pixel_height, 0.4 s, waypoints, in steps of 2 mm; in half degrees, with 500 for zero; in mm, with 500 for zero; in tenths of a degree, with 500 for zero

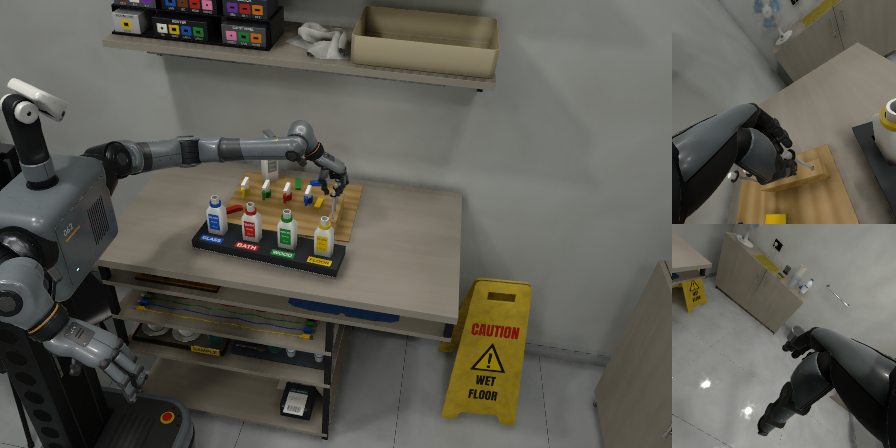R -368 841 646, 0 100 0, 99 0 -16, 96, tips 17 -13 122, 29 106 123, 6 107 125, -18 107 121. L 30 1053 1554, 1 100 1, -100 1 -7, 18, tips 17 -28 124, 25 -63 125, 6 -62 125, -13 -40 66. Base. Camera 2051, 2 61 79, 100 -4 0

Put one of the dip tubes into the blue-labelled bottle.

R106374605 L332191497500500500482t500493500i499511499m500510500r500500500 B500500500
